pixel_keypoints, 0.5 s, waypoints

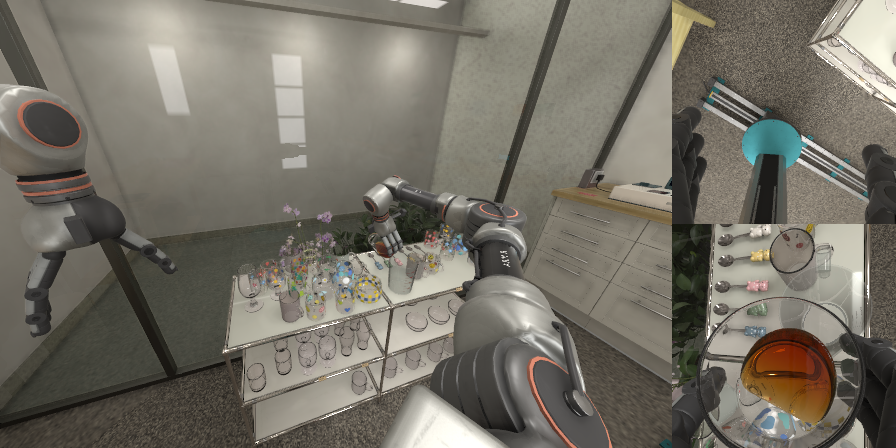R 204 69 899, 30 64 71, 40 59 -70, 95, tips 0 -58 145, 23 53 146, 0 54 146, -23 53 147. L -350 99 351, 0 91 42, 66 -32 68, 126, tips 0 76 145, 23 -74 147, 0 -74 147, -23 -74 147. Base. Camera 1356, 0 -91 -42

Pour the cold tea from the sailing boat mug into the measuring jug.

R559493492549511489561538506t500537497i500479499m500478499r500479499 L240488498 B500500500
